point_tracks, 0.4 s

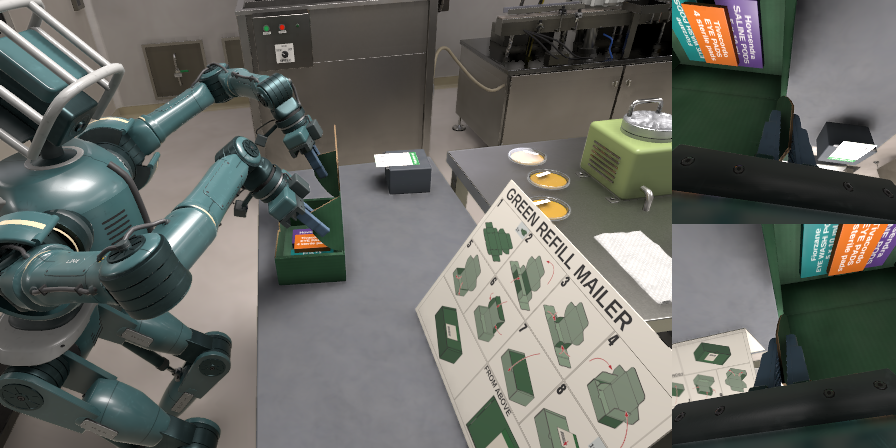R -28 6 920, 67 56 48, -14 -54 83, 8. L -32 -124 1112, 48 77 43, 12 -54 83, 10. Base. Camera 648, -5 -83 -55
0: (274.8, 188.7, 0.862)
1: (321.2, 230.1, 0.908)
2: (319.5, 222.1, 0.931)
10: (294.9, 125.7, 1.060)
11: (322.3, 166.9, 1.124)
12: (320.4, 172.8, 1.099)
base: (0.000, 0.000, 0.000)

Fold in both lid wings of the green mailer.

0: (265.4, 188.6, 0.898)
1: (314.2, 228.1, 0.927)
2: (315.2, 221.1, 0.947)
10: (284.0, 136.6, 1.043)
11: (316.1, 173.6, 1.111)
12: (316.5, 178.6, 1.090)
